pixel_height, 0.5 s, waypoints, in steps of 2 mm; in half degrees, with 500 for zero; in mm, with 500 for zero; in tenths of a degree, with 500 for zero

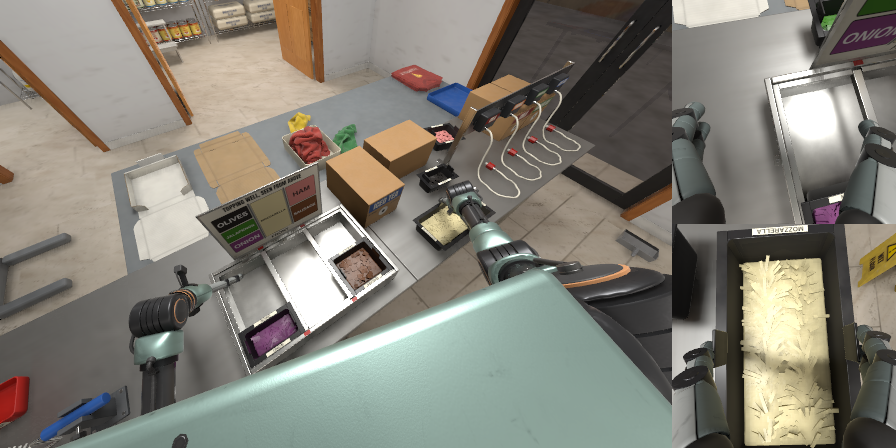R 497 747 548, 42 86 29, 56 0 -83, 126, tips 0 -82 141, 12 82 141, -12 83 140. L -375 651 213, -17 84 51, 95 -1 32, 126, tips 0 89 136, 12 -88 137, -12 -88 138. Base. Camera 1689, 0 83 55, 100 0 0

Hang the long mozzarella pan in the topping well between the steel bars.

R456205506501478499500t500523508i500481507m500481508 L208285519t500500500i500500500m500500500 B500500500
